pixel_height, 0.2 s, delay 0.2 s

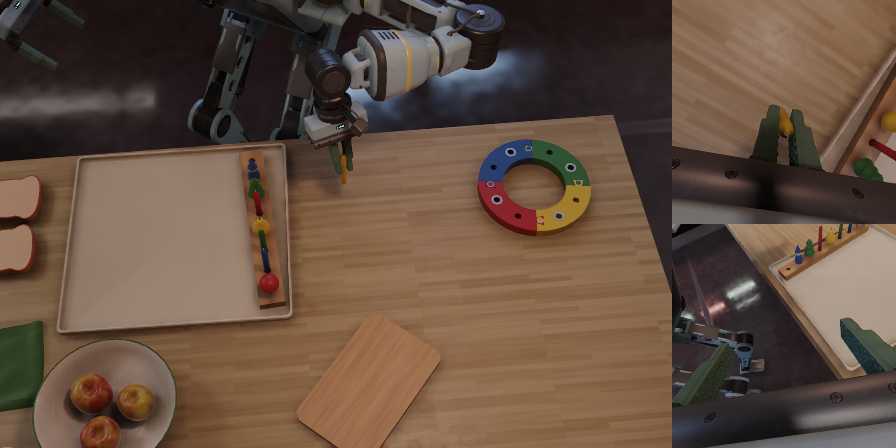R -572 1220 1213, 79 56 -25, -29 -2 -96, 110. L -18 1335 984, 12 95 -28, -92 0 -39, 11. Base. Camera 1464, -2 84 54, 100 2 0

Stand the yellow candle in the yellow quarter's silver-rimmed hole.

L394177128500486499495 B500500500
